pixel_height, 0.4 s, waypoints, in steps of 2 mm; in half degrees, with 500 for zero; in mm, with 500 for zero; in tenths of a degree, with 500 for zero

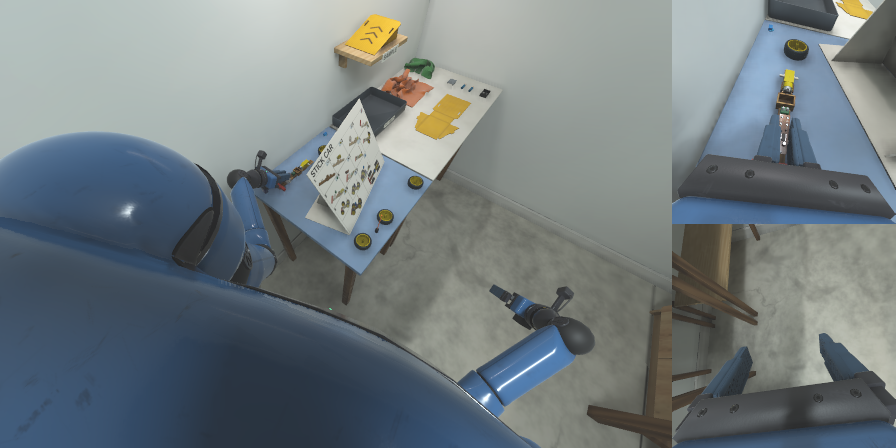R 557 740 158, 17 83 53, 86 14 -49, 94. L -216 714 658, 52 57 63, 77 -1 -63, 15. Base. Camera 1556, 0 86 51, 100 0 0

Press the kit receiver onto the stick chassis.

R509297408 L284174421500500500513 B500500500
